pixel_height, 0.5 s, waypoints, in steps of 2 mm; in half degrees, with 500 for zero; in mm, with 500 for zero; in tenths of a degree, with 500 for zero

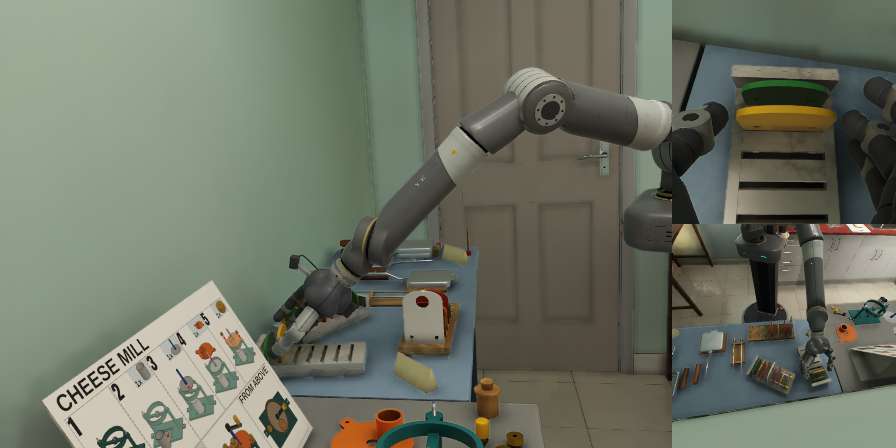R -145 487 1258, -71 69 11, 13 -2 99, 97, tips 0 -60 175, 30 73 178, 0 61 178, -30 73 178. Base. Camera 1395, -2 20 98, 100 8 0

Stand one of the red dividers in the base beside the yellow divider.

R342288490500437500499t500501500i500500500m500500500r500500500 B500500500
